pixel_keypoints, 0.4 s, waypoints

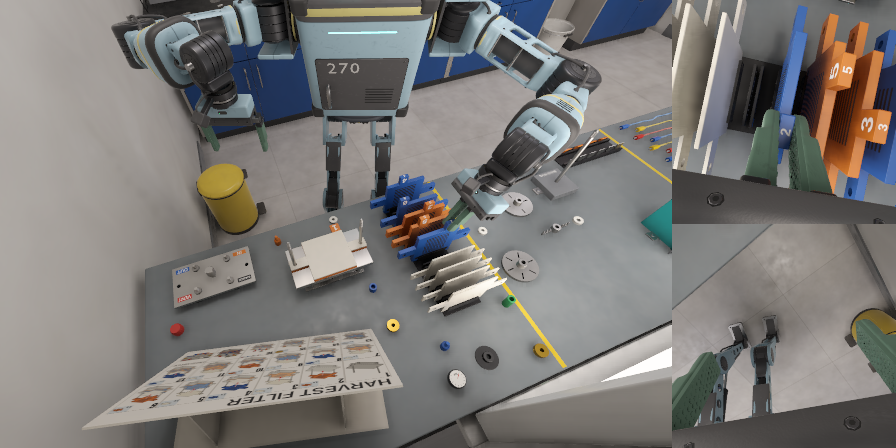R -232 -190 739, 4 57 82, -100 -2 6, 110. L 269 -1 716, -37 65 66, -34 -76 55, 10. Base. Camera 726, -4 -57 -82

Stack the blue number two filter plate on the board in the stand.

L651434479613487478617497485 B500500500
